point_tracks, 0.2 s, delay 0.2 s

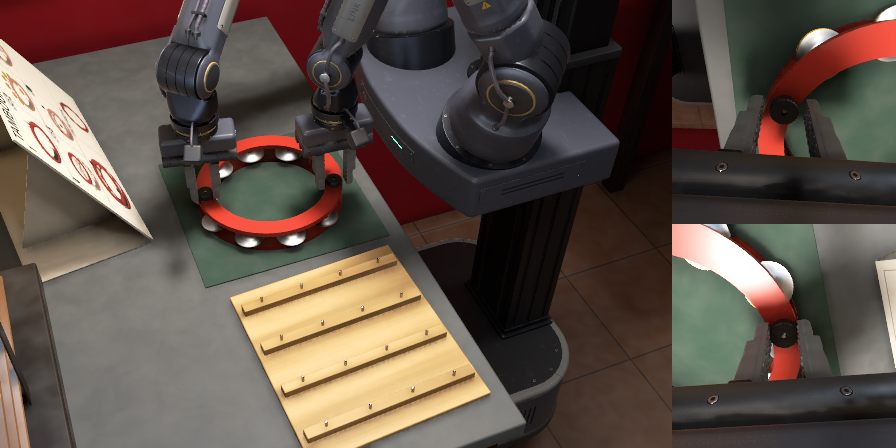R -205 -53 1348, 0 71 70, -98 13 -13, 23. L -3 -74 1369, -1 71 71, -95 22 -23, 35. Camera 1766, 0 -71 -70
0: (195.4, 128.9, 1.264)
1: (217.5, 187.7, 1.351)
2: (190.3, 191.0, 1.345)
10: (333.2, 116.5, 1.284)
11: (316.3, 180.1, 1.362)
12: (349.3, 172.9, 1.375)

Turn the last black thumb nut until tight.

0: (195.5, 129.0, 1.264)
1: (210.5, 188.6, 1.349)
2: (197.6, 190.1, 1.347)
10: (333.3, 116.3, 1.284)
11: (327.3, 187.6, 1.350)
12: (338.8, 165.9, 1.387)
